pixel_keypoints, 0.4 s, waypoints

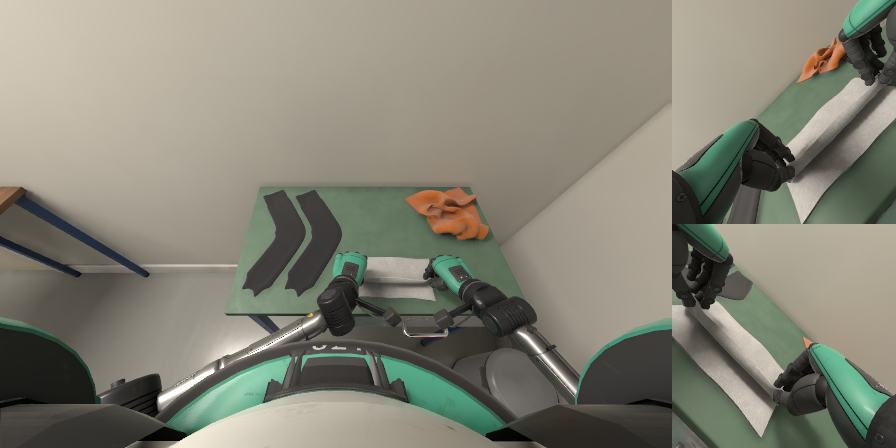R 251 144 607, -5 38 92, -23 -90 36, 0, tips 14 34 125, 21 49 125, 3 49 126, -12 47 122, -28 49 109. L 56 136 611, 6 37 93, -28 90 -34, 1, tips 15 -35 125, 22 -51 126, 4 -49 127, -12 -47 122, -28 -49 109. Base. Head 0 53. Camera 1420, 0 -59 -81

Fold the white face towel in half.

R613576514591592512589581511t502518494i500490496m501495498r500501500l500500500 L520570510518584511519577507t502482494i498510496m501507496l500499500 B500500500 E500500
